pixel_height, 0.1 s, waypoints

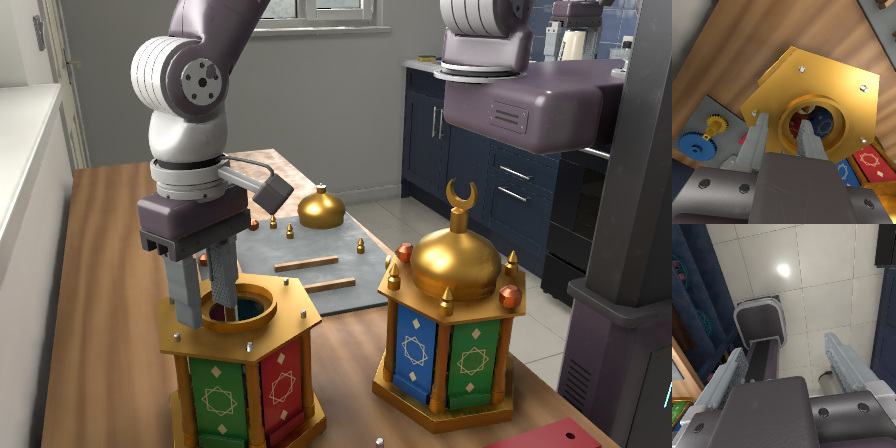R 506 135 1221, 0 100 0, 92 0 39, 94. L -132 288 477, 0 100 1, 58 -1 82, 37. Base. Camera 464, 0 39 92, 100 0 0

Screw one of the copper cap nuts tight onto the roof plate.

R568062328500500500500 L212267191499489501500 B500500500
